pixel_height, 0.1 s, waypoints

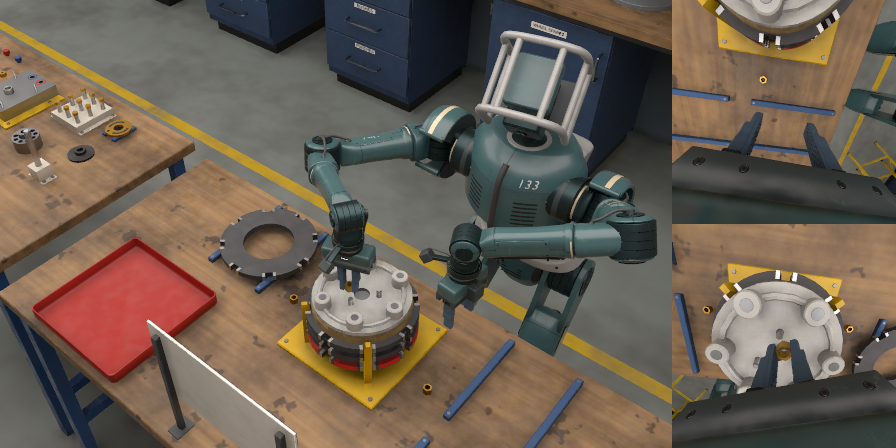R -10 1271 1179, 0 100 0, -94 0 35, 18. L 224 1258 1076, 0 100 -1, 72 0 70, 58. Base. Camera 1490, -2 68 74, 100 3 0

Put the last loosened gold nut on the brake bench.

R337263227500563500482 L458313231 B500500500
